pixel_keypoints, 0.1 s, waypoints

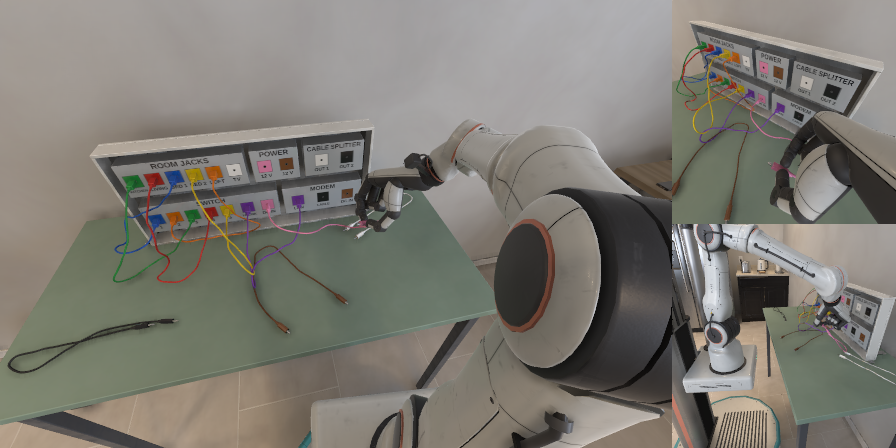R 75 3 694, -36 84 41, -47 -54 70, 0, tips 26 52 154, 27 78 156, 9 64 89, -14 61 79, -32 60 72. Base. Camera 660, 0 -72 -70

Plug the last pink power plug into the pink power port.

R545432493525498499522492500t503526485i504477484m500500499r500501500l501500500 B500500500
